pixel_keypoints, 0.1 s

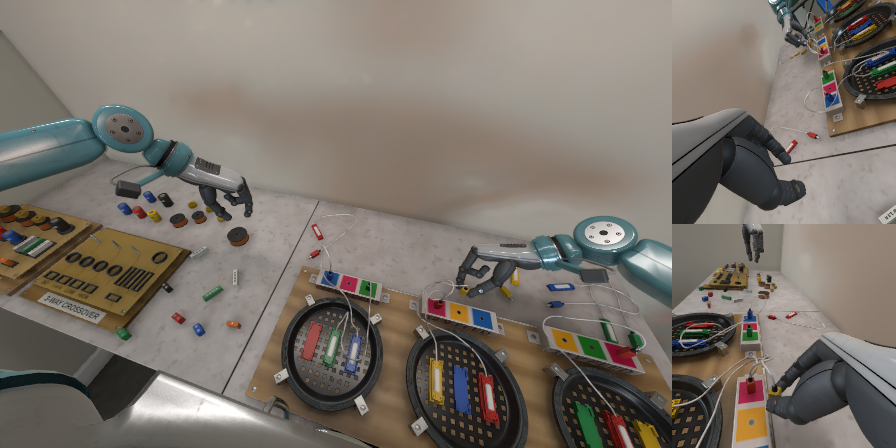R 280 136 478, -42 84 34, -68 -54 49, 0, tips 15 36 125, 16 59 126, 7 44 65. L -220 -22 498, 0 67 74, -97 19 -16, 14, tips 15 -26 124, 15 -67 126, 6 -44 74. Base. Head 16 48. Camera 524, 0 -67 -74

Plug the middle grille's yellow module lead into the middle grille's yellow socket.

R673542496633609490627602485t501508498i501493498m500500500 L379415500395486501407482499t500500499i501500499m500500500 E499500
